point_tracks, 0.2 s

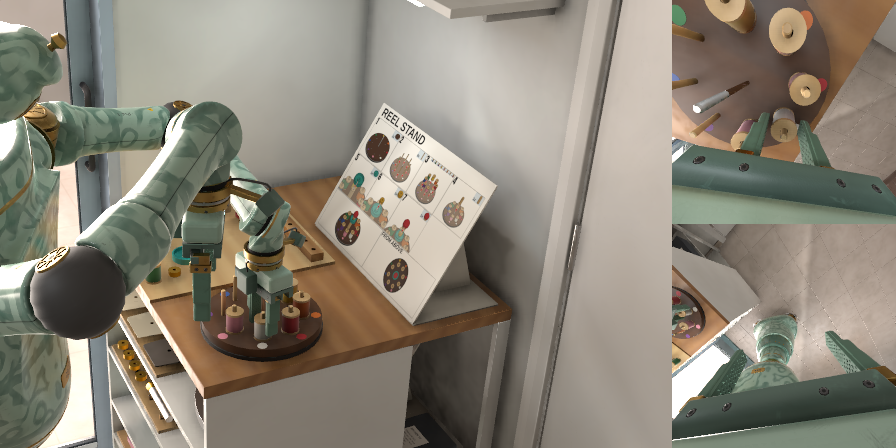R -168 79 1354, -5 88 47, 5 48 -88, 110. L -127 171 1843, -4 88 48, 61 40 -68, 41. Base. Camera 1086, 5 -88 -47
0: (203.5, 201.9, 1.297)
1: (207.3, 259.2, 1.411)
2: (200.9, 312.7, 1.297)
10: (263.0, 261.6, 1.786)
11: (272.0, 328.8, 1.823)
12: (252.6, 312.7, 1.864)
base: (0.000, 0.000, 0.000)

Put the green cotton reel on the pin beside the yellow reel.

0: (203.5, 201.9, 1.297)
1: (207.3, 259.2, 1.411)
2: (200.9, 312.8, 1.297)
10: (262.7, 257.3, 1.782)
11: (271.8, 324.6, 1.819)
12: (252.3, 308.6, 1.860)
base: (0.000, 0.000, 0.001)
